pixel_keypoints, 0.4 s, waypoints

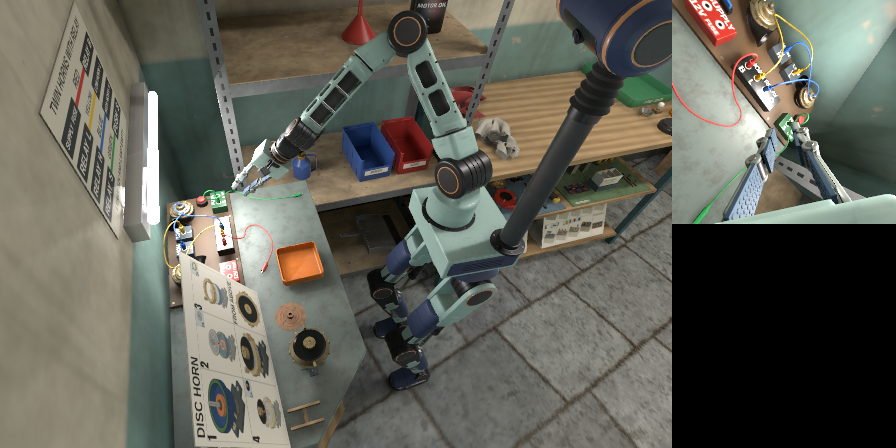R -284 -114 1207, -68 44 58, -73 -49 -49, 27. Base. Camera 1017, 4 -65 -76

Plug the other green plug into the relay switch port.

R432418494420452506410429520 B500500500
